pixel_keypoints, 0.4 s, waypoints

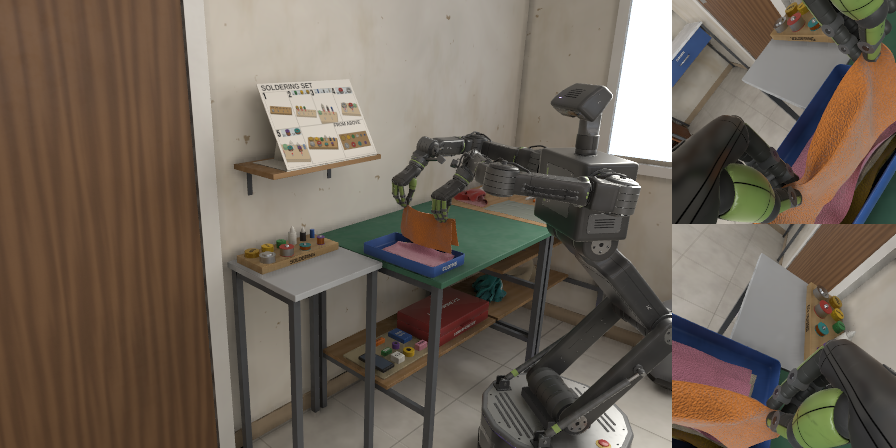R 251 -76 1954, 1 95 32, -87 16 -46, 0, tips 16 38 125, 22 51 126, 4 50 126, -13 47 122, -28 49 110. L 362 -22 1852, -1 95 30, 95 -8 29, 0, tips 15 -37 126, 20 -52 126, 4 -52 127, -13 -47 122, -28 -49 109. Base. Camera 711, 0 -95 -31

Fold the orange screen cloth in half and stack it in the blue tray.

R569429503570475503565476503t501520493i498489495m501493497r500500500l500501500 L605446503605496503599496503t503476491i500513495m501508496l500500500 B500500501
